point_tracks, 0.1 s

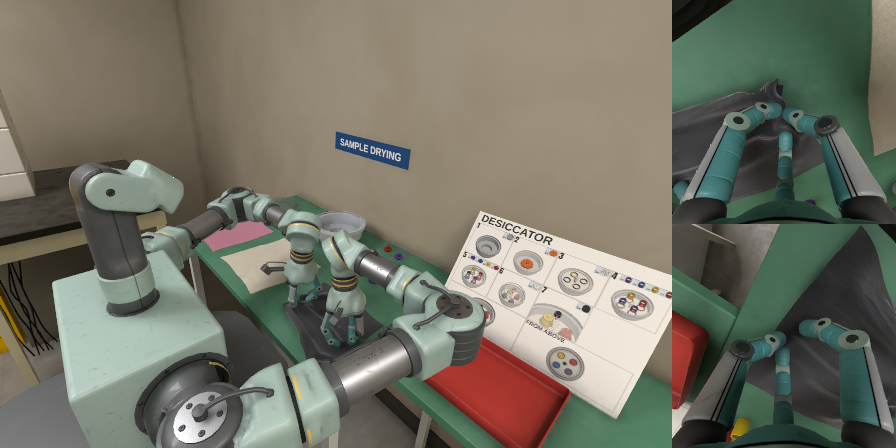R 31 279 800, 7 94 35, -69 -20 70, 18, tips 0 -6 147, 28 12 146, -14 6 147. L -108 213 926, -13 84 52, -68 -46 58, 18, tips 0 7 148, 13 -4 148, -28 -13 146. Base. Camera 616, 3 -90 -44
0: (344.7, 295.2, 0.758)
1: (353.5, 341.0, 0.787)
2: (342.2, 334.0, 0.813)
3: (0.000, -0.006, 0.147)
4: (0.028, 0.012, 0.146)
5: (-0.014, 0.006, 0.147)
10: (299.7, 265.4, 0.863)
11: (292.5, 294.5, 0.937)
12: (300.8, 302.5, 0.915)
13: (0.000, 0.007, 0.148)
14: (0.013, -0.004, 0.148)
15: (-0.028, -0.013, 0.146)
base: (0.000, 0.000, 0.000)

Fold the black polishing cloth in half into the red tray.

0: (343.8, 295.9, 0.763)
1: (351.9, 341.1, 0.792)
2: (342.0, 335.0, 0.815)
3: (0.000, 0.000, 0.147)
4: (0.029, 0.017, 0.146)
5: (-0.009, 0.005, 0.147)
10: (300.7, 266.8, 0.865)
11: (295.0, 297.2, 0.934)
12: (300.0, 302.1, 0.921)
13: (0.000, 0.000, 0.147)
14: (0.004, -0.002, 0.147)
15: (-0.027, -0.016, 0.147)
